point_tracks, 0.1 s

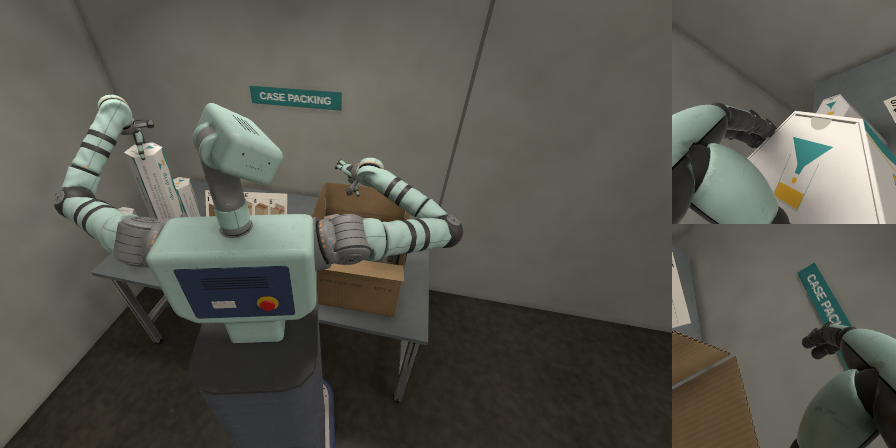R 42 -154 1168, -2 42 91, -53 -77 35, 81, tips 13 -31 89, 18 110 90, 4 111 91. L -678 -257 1106, -1 76 65, 43 59 -68, 81, tips 13 20 99, 19 -92 102, 4 -92 104. Base. Camera 1157, 0 -77 -64
0: (348.0, 162.0, 1.059)
1: (353.8, 191.4, 1.150)
2: (339.1, 171.7, 1.186)
3: (0.013, -0.031, 0.089)
4: (0.018, 0.110, 0.090)
5: (0.004, 0.111, 0.091)
10: (127.8, 116.4, 1.028)
11: (142.2, 156.3, 1.072)
12: (141.8, 144.0, 1.141)
13: (0.013, 0.020, 0.099)
14: (0.019, -0.092, 0.102)
15: (0.004, -0.092, 0.104)
base: (0.000, 0.000, 0.000)

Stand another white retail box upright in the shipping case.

0: (348.1, 162.0, 1.059)
1: (353.8, 191.4, 1.150)
2: (339.1, 171.7, 1.186)
3: (0.013, -0.031, 0.088)
10: (139.3, 111.7, 1.010)
11: (151.0, 152.8, 1.051)
12: (155.1, 140.0, 1.124)
13: (0.011, -0.001, 0.105)
14: (0.017, -0.071, 0.106)
15: (0.004, -0.077, 0.106)
